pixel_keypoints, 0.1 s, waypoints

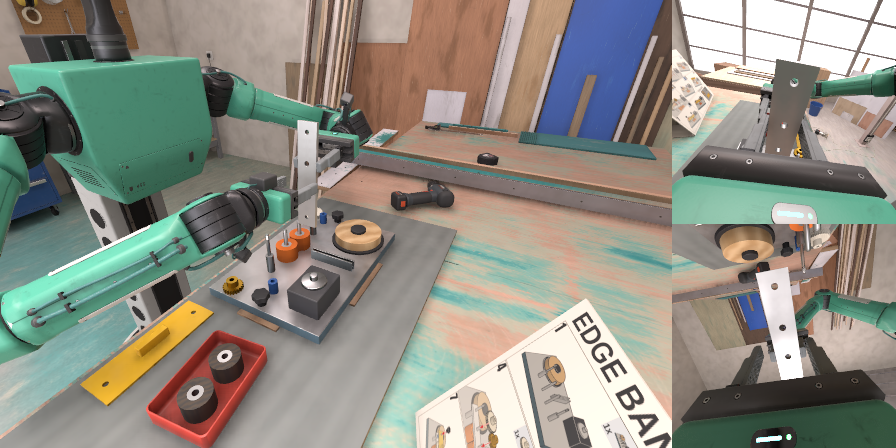R -78 -75 643, 48 -36 80, -88 -24 42, 63. L -53 -124 669, -48 54 -69, -87 -24 42, 44. Base. Camera 1317, -1 -86 -51

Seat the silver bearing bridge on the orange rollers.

R423465515 L501376500462405498484412504 B501501500
